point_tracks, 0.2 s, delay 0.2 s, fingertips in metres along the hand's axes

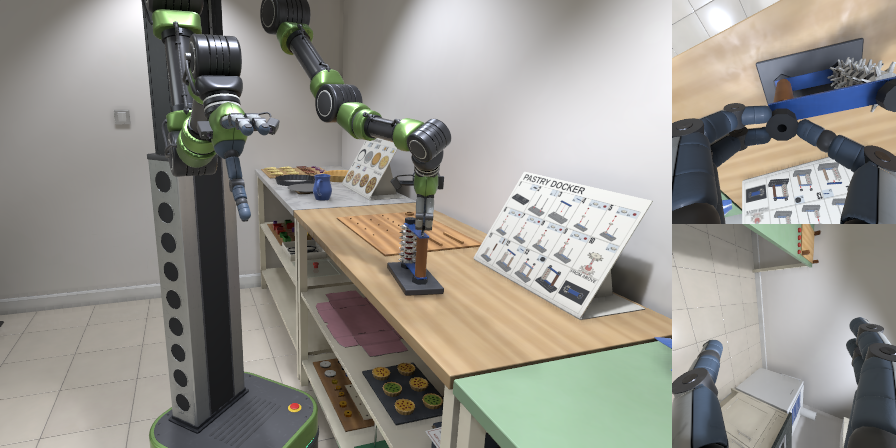R -126 -75 679, 40 65 -65, 21 -75 -62, 126, tips 0 -75 146, 12 74 147, -12 74 147. L 218 11 1176, -1 96 27, 17 -26 95, 21, tips 0 20 129, 12 -19 130, -12 -18 130. Base. Camera 482, 1 -96 -26
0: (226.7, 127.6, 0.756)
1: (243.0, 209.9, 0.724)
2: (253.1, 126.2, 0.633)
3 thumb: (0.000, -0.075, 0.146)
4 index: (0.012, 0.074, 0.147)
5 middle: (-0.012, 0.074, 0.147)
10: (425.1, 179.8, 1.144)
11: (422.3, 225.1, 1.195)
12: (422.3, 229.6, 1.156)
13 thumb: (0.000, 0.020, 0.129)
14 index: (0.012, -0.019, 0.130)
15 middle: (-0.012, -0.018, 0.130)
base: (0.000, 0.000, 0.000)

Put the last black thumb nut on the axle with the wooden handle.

0: (226.7, 127.5, 0.756)
1: (242.9, 209.8, 0.724)
2: (253.1, 126.1, 0.633)
10: (424.6, 183.6, 1.147)
11: (421.9, 229.4, 1.191)
12: (421.9, 232.4, 1.166)
13 thumb: (0.000, 0.016, 0.128)
14 index: (0.012, -0.015, 0.128)
15 middle: (-0.012, -0.016, 0.129)
